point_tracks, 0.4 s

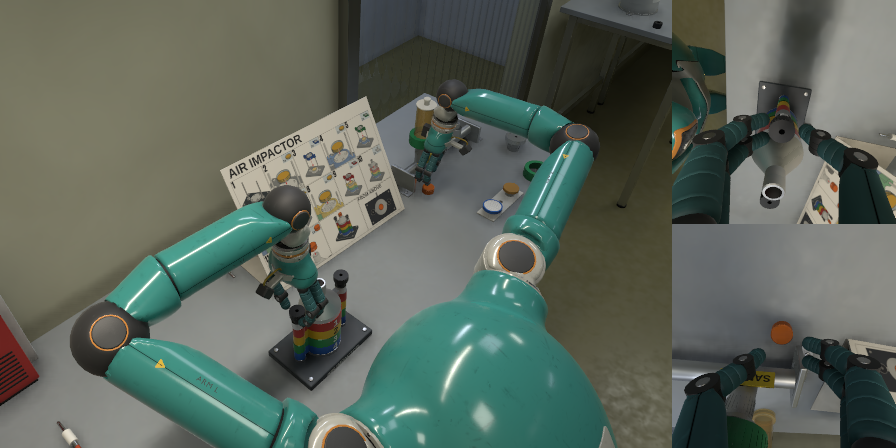R 240 -132 1464, -11 69 72, -54 57 -62, 40, tips 0 -29 145, 12 28 147, -12 28 147. L -71 151 1004, 1 74 68, -80 -40 44, 31, tips 0 25 145, 12 -24 147, -12 -23 146. Base. Camera 957, 0 -73 -68
0: (439.3, 134.6, 1.377)
1: (433.0, 165.9, 1.482)
2: (423.0, 177.7, 1.445)
3: (0.000, -0.029, 0.145)
4: (0.012, 0.028, 0.147)
5: (-0.012, 0.028, 0.147)
10: (290.9, 261.2, 0.923)
11: (284.1, 301.4, 1.016)
12: (306.5, 314.8, 0.993)
13: (0.000, 0.025, 0.145)
14: (0.012, -0.024, 0.147)
15: (-0.012, -0.023, 0.146)
base: (0.000, 0.000, 0.000)

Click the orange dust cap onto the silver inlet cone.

0: (439.3, 134.6, 1.377)
1: (433.1, 165.8, 1.482)
2: (423.0, 177.7, 1.445)
4: (0.012, 0.028, 0.146)
10: (290.0, 261.6, 0.923)
11: (285.1, 309.0, 1.003)
12: (303.8, 308.2, 1.004)
13: (0.000, 0.013, 0.142)
14: (0.012, -0.014, 0.144)
15: (-0.012, -0.014, 0.144)
